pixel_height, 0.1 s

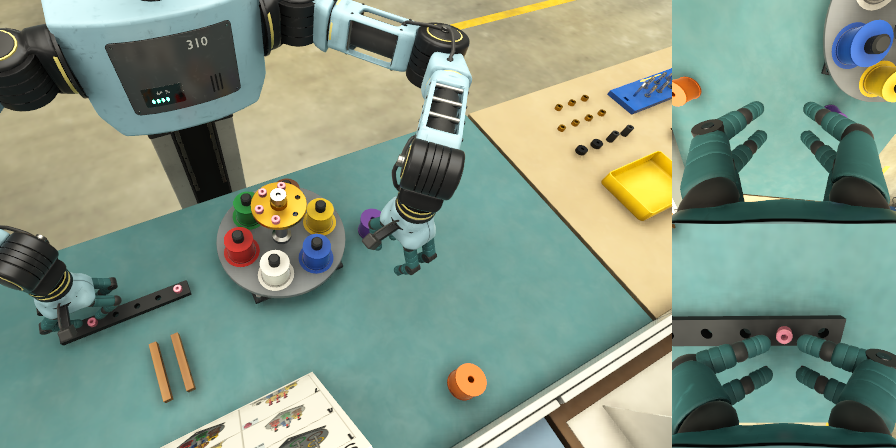R -416 766 260, 0 100 0, -89 0 -45, 22, tips 19 -19 109, 19 19 109, -19 20 109, -19 -19 109. L 147 603 329, -1 100 0, -59 0 80, 40, tips 19 28 131, 19 -29 131, -19 -28 131, -19 28 131. Base. Camera 783, 6 84 53, 100 -7 0

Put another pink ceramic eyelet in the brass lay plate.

R093315004499500500501t500500500i500500499m500500500r500500500 L395250179500500500499i500500500m500499500r500500500 B500500500
